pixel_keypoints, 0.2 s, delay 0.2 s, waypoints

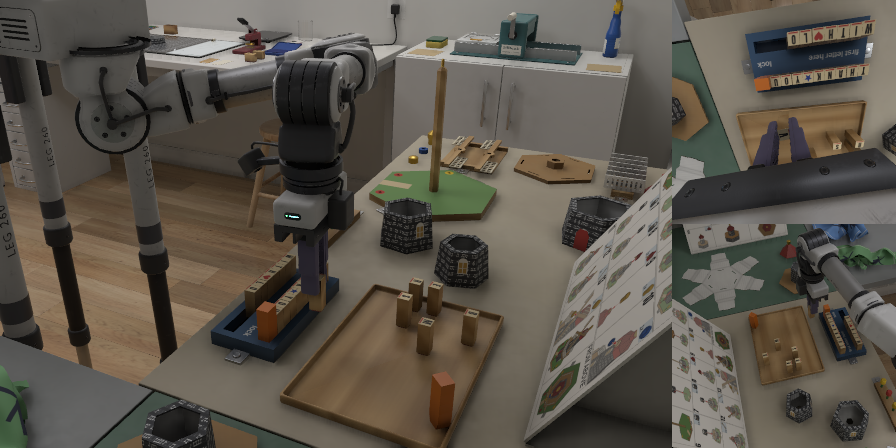R -26 65 766, 1 90 43, 33 -41 85, 15. Camera 495, 0 -90 -43

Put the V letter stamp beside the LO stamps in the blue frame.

R429410524437554532430543514
